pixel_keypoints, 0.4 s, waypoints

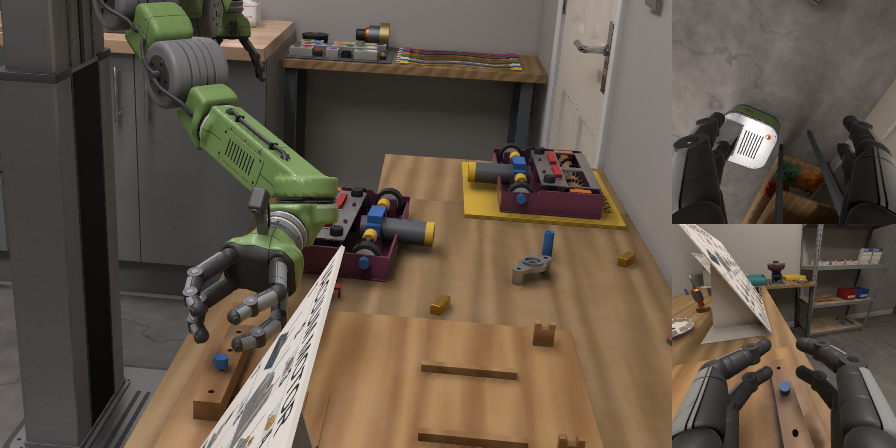R -121 104 960, -33 53 -78, -94 -16 30, 27, tips 18 -21 147, 18 21 147, -18 21 146, -18 -22 147. L -253 -356 2187, -4 93 35, 96 -7 29, 126, tips 18 74 147, 18 -74 147, -18 -74 147, -18 74 147. Base. Camera 524, 4 -94 -35

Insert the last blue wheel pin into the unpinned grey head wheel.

R430576511405680513367667513t500500500i500499500m500499500r500501500 L394202500424276500364278500 B500500500
